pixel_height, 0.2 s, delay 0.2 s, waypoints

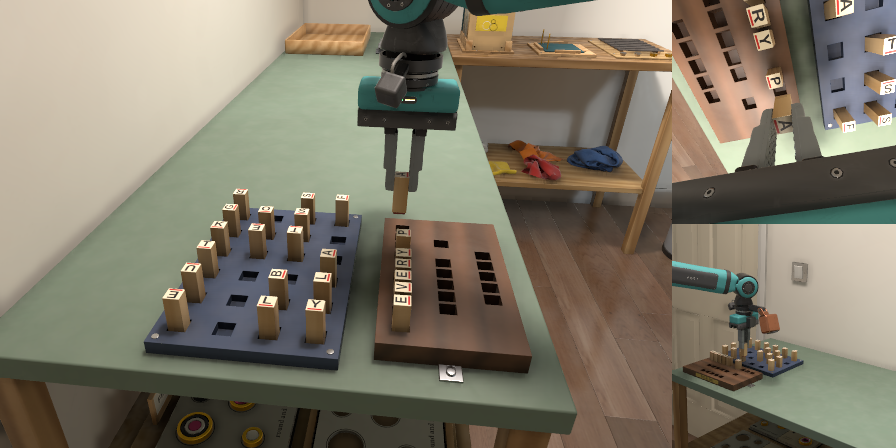R 83 265 592, 0 100 0, -99 0 12, 17. Camera 371, 0 49 87, 100 -1 0

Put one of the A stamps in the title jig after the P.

R406180103500500499483
